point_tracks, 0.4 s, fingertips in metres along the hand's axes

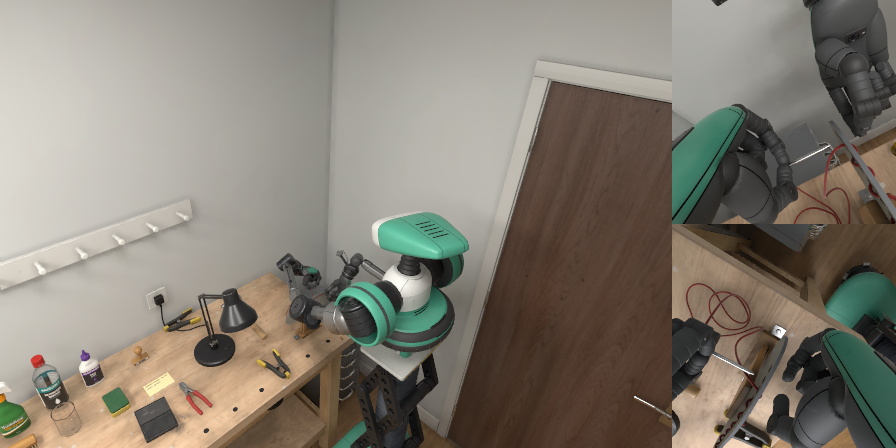R -45 328 1859, -78 57 -26, 24 65 72, 6, tips 18 32 107, 18 62 108, 7 44 74, -10 40 66, -21 39 59. L -100 291 1919, 15 87 47, -70 43 -58, 0, tips 18 -38 106, 20 -51 108, 7 -45 62, -10 -43 56, -22 -42 50. Base. Camera 1406, 3 -85 -52
0: (345.8, 280.6, 1.891)
1: (324.2, 295.5, 1.849)
2: (325.7, 298.6, 1.868)
3 thumb: (0.018, 0.032, 0.107)
4 index: (0.018, 0.062, 0.108)
5 middle: (0.007, 0.044, 0.074)
6 ring: (-0.010, 0.040, 0.066)
7 little: (-0.021, 0.039, 0.059)
10: (308.4, 265.0, 1.863)
11: (311.5, 287.8, 1.913)
12: (314.7, 285.5, 1.925)
13 thumb: (0.018, -0.038, 0.106)
14 index: (0.020, -0.051, 0.108)
15 middle: (0.007, -0.045, 0.062)
16 ring: (-0.010, -0.043, 0.056)
17 little: (-0.022, -0.042, 0.050)
base: (0.000, 0.000, 0.000)

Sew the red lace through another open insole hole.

0: (345.8, 280.6, 1.891)
1: (324.2, 295.5, 1.850)
2: (325.7, 298.6, 1.868)
3 thumb: (0.017, 0.031, 0.106)
5 middle: (0.007, 0.044, 0.073)
10: (310.4, 266.5, 1.854)
11: (313.7, 289.5, 1.903)
12: (316.9, 287.2, 1.915)
13 thumb: (0.018, -0.045, 0.103)
14 index: (0.021, -0.043, 0.101)
